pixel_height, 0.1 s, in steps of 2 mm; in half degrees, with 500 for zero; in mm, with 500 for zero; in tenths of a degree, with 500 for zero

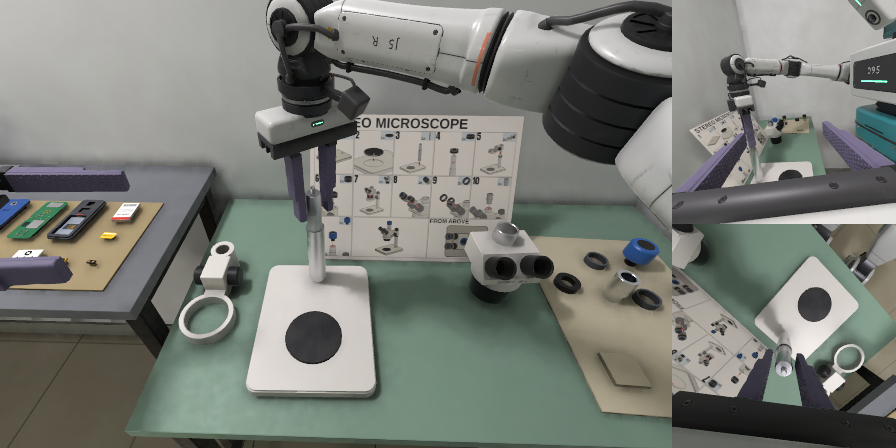R -36 326 412, 0 100 0, -83 0 -56, 38. L -252 212 249, 99 7 11, 11 -1 -99, 128. Base. Camera 1246, 0 66 75, 100 0 0

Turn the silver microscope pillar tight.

R312206460500495500500 L087217517 B500500500
